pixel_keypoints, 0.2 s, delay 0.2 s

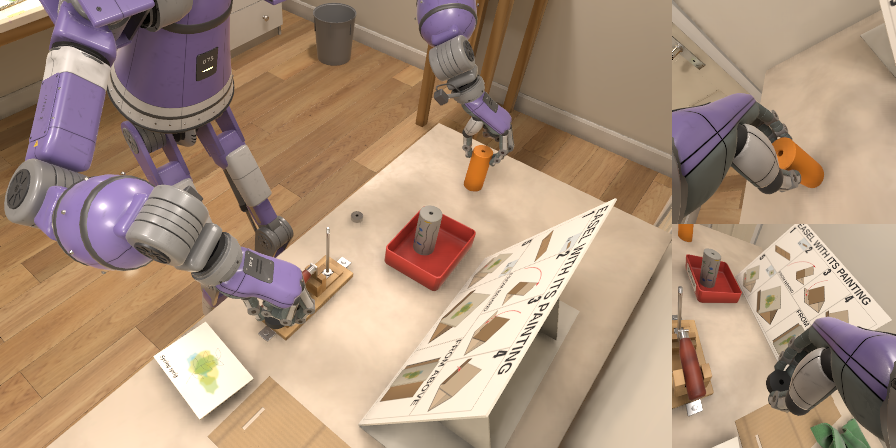R -82 124 727, -2 68 73, 100 1 2, 26, tips 15 25 124, 24 66 125, 6 66 125, -10 43 56. L 311 -147 1114, -2 68 73, -94 -26 22, 35, tips 16 -22 124, 24 -72 125, 6 -71 125, -10 -40 63. Base. Camera 803, 2 -68 -74

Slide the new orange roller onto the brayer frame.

R434550500429631500451631500t501513497i499492498m500495498r500499501 L655313473631383473651389476t501480495i499511498m500511497r500500495
